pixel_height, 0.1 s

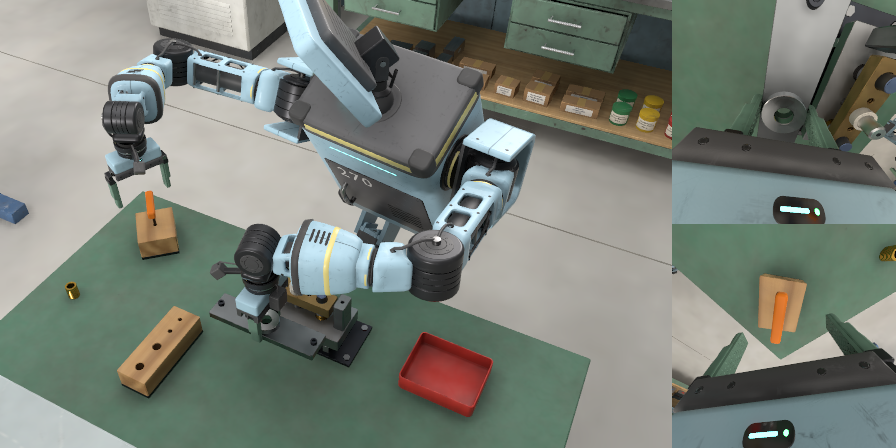R -446 1042 1213, 0 100 1, -80 1 -60, 110. L -136 1075 853, 0 100 1, 46 0 89, 58. Base. Camera 1212, 0 69 73, 100 0 0

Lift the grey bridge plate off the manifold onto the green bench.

R141187180500463500500 L265335099500499500490
